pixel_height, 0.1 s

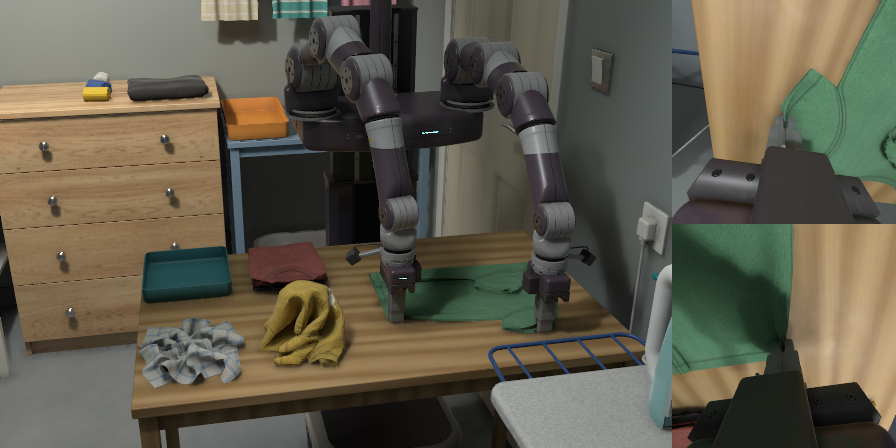R 115 778 1395, -1 100 0, 17 1 -98, 5. L 404 778 1354, 0 100 0, -18 0 98, 4. Base. Camera 792, 0 38 92, 100 1 0

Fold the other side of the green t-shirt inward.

R395315011500500500495 L542324011500500500502 B500500500
